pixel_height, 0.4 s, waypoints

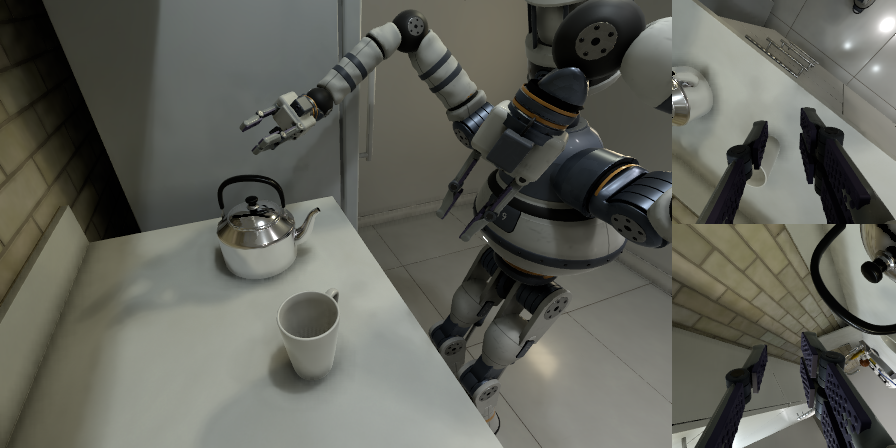R -153 225 624, -47 -1 -89, 59 74 -32, 32. L 166 261 393, -33 93 14, 75 35 -56, 31. Camera 483, -1 57 82, 100 2 0

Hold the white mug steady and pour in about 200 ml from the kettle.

R258146231520496532500 L426243176532458518491
